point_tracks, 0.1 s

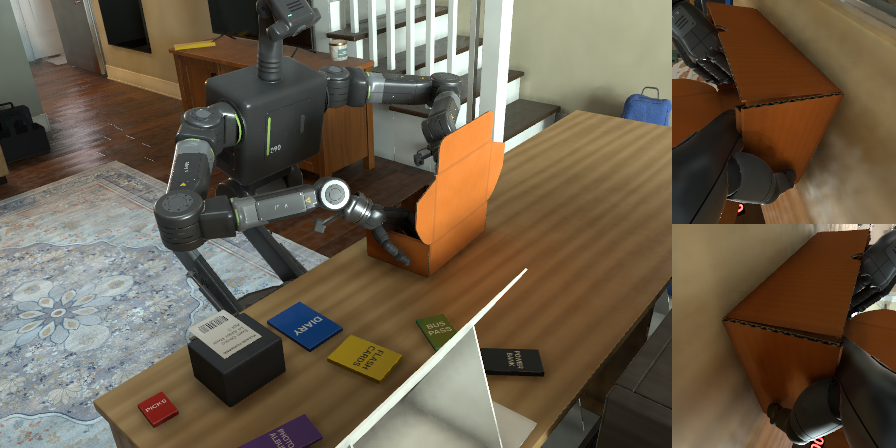R 159 71 1309, 56 81 -18, 65 -30 70, 7, tips 15 30 123, 21 53 123, 5 52 124, -13 52 122, -28 54 109. L 309 -29 1468, 63 77 -2, 62 -49 61, 11, tips 15 -43 123, 21 -70 124, 4 -68 124, -12 -69 122, -28 -72 109. Base. Camera 728, -6 -88 -48
0: (377.0, 211.0, 1.331)
1: (405.7, 258.1, 1.300)
2: (413.0, 253.8, 1.319)
3: (0.015, 0.030, 0.123)
4: (0.021, 0.053, 0.123)
5: (0.005, 0.052, 0.124)
6: (-0.013, 0.052, 0.122)
7: (-0.028, 0.054, 0.109)
10: (431.8, 172.4, 1.470)
11: (466.8, 207.9, 1.477)
12: (460.4, 214.1, 1.458)
13: (0.015, -0.043, 0.123)
14: (0.021, -0.070, 0.124)
15: (0.004, -0.068, 0.124)
16: (-0.012, -0.069, 0.122)
17: (-0.028, -0.072, 0.109)
base: (0.000, 0.000, 0.000)

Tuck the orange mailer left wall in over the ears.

0: (376.7, 214.8, 1.335)
1: (407.1, 260.7, 1.305)
2: (412.3, 257.5, 1.319)
3: (0.016, 0.036, 0.122)
4: (0.021, 0.054, 0.123)
5: (0.004, 0.051, 0.123)
6: (-0.013, 0.052, 0.121)
10: (432.2, 177.7, 1.479)
11: (466.6, 213.6, 1.480)
12: (462.5, 217.6, 1.468)
13: (0.017, -0.061, 0.115)
14: (0.021, -0.066, 0.124)
17: (-0.028, -0.073, 0.109)
